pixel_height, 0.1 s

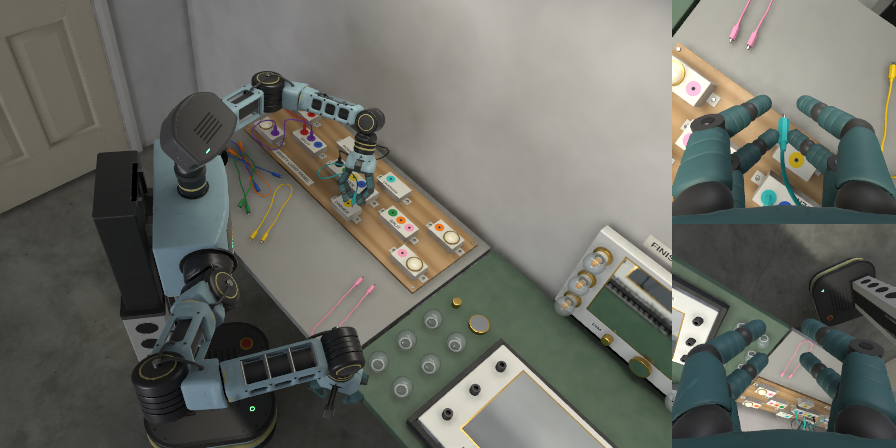R 89 1197 516, 3 99 13, -97 0 24, 31, tips 19 -24 131, 19 24 131, -19 24 131, -19 -24 131. L 147 1341 1145, -13 86 -50, -97 0 25, 22, tips 19 19 131, 19 -19 131, -19 -12 130, -19 11 129. Base. Camera 1500, 6 79 61, 100 -7 0

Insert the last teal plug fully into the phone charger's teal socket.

R336387303500500500501t500500500i500501500m500500500r500500500 L363182179522505494501t500500500i500500500m500516492r500484492 B500500500
